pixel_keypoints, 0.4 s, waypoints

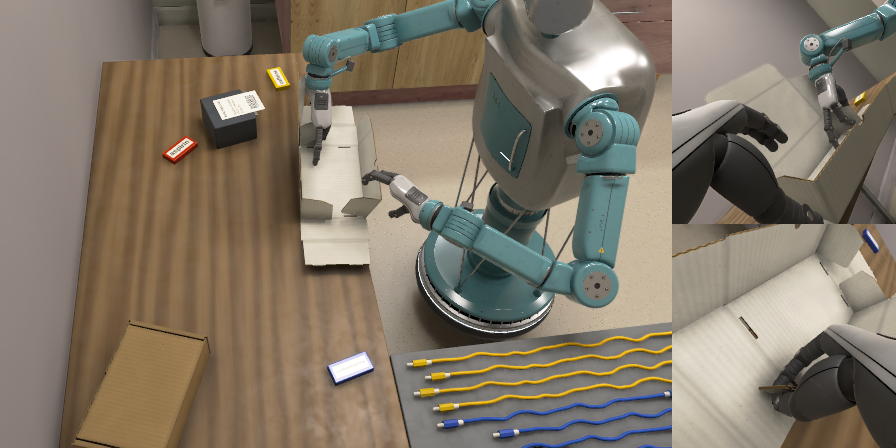R -50 -238 1628, -21 40 89, 11 92 -39, 38, tips 11 46 122, 18 58 121, 0 141 110. L 103 -62 1413, -53 10 84, 56 78 26, 82, tips 15 2 124, 22 -95 125, 4 -96 126. Base. Camera 1940, 6 -62 -79

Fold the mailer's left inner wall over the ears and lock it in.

R488336510479356509480379516t510522489i502482490m495486509 L549478482530520480514460496t501498500i500500500m499499500 B500500500
